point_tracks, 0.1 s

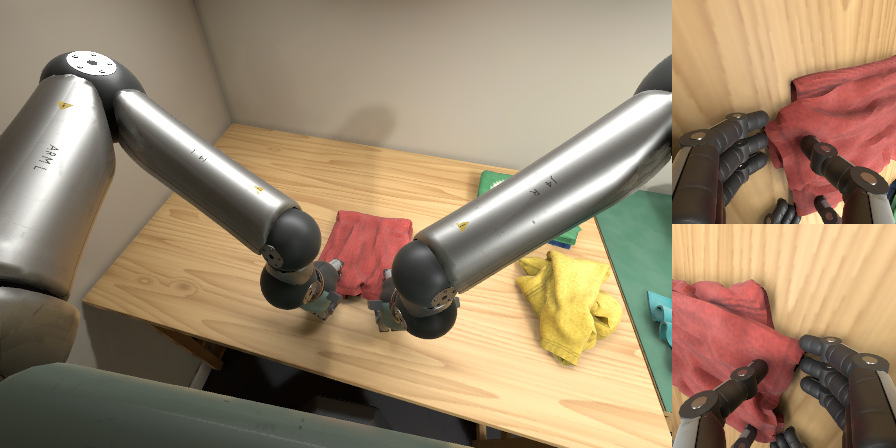R 109 157 604, -3 21 98, 8 98 -21, 30, tips 0 -24 145, 23 23 146, 0 23 146, -23 23 146. L -13 136 618, 22 25 94, 47 -87 12, 30, tips 0 25 145, 23 -23 147, 0 -23 147, -23 -23 147. Base. Head 10 52. Camera 599, 0 -61 -79
0: (402.0, 301.6, 0.487)
1: (386.0, 286.2, 0.609)
2: (388.8, 310.6, 0.599)
3: (0.000, -0.024, 0.145)
4: (0.023, 0.023, 0.146)
5: (0.000, 0.023, 0.146)
6: (-0.023, 0.023, 0.146)
10: (312.3, 283.9, 0.505)
11: (334.6, 276.4, 0.621)
12: (323.5, 297.3, 0.615)
13: (0.000, 0.025, 0.145)
14: (0.023, -0.023, 0.147)
15: (0.000, -0.023, 0.147)
16: (-0.023, -0.023, 0.147)
base: (0.000, 0.000, 0.000)
head: (0.173, 0.906)

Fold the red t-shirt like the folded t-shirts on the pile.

0: (401.3, 301.1, 0.488)
1: (385.5, 285.8, 0.610)
2: (388.2, 310.2, 0.600)
4: (0.023, 0.023, 0.147)
6: (-0.023, 0.024, 0.147)
10: (312.7, 284.3, 0.507)
11: (334.8, 276.8, 0.623)
12: (323.8, 297.6, 0.617)
13: (0.000, 0.024, 0.145)
14: (0.023, -0.024, 0.146)
15: (0.000, -0.022, 0.146)
16: (-0.023, -0.023, 0.146)
